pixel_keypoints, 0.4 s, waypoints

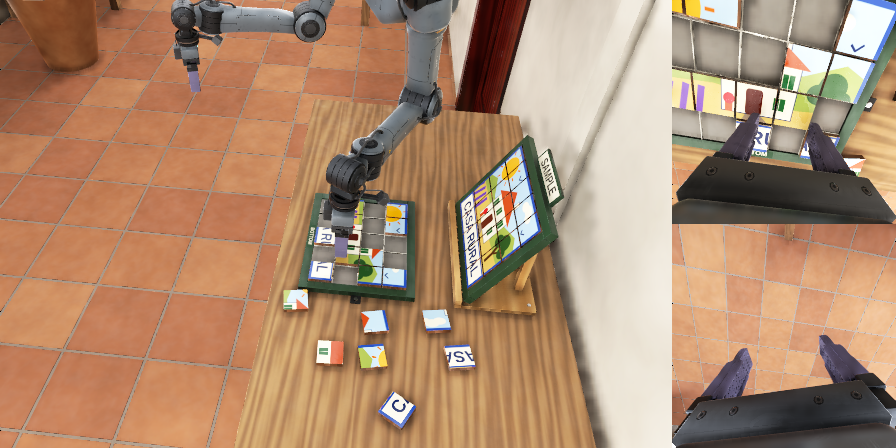R -443 -454 1757, -3 71 71, 24 69 -68, 94. L 15 40 1345, -3 71 70, -8 70 -71, 67. Base. Camera 1873, 3 -71 -71

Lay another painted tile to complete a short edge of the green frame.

R353230500 L491408574490479571490445568 B500500500
